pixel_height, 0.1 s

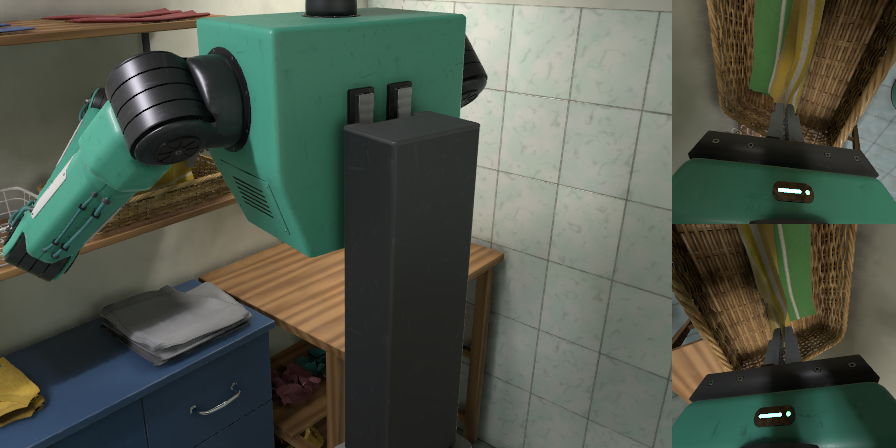R -367 464 1550, -35 88 32, -64 -48 61, 5. L -528 465 1373, -34 88 32, 65 47 -60, 4. Base. Camera 894, 0 38 92, 100 0 0

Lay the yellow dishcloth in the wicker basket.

R190163422496500495498 L101187421496500495498 B500500500
